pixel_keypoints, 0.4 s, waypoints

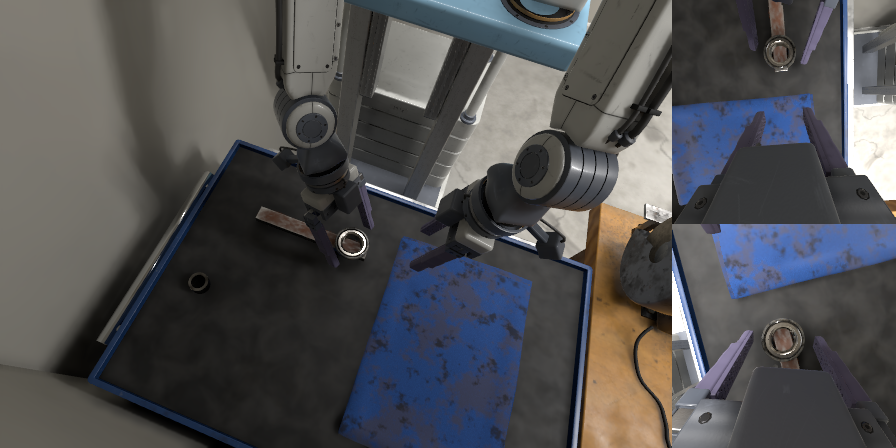R 24 27 650, 25 65 72, -65 66 -37, 80. L 128 32 575, -31 33 89, 35 -83 43, 50. Camera 629, 7 -43 -90

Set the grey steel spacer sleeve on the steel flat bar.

R396456386444510407410560419 L638490500
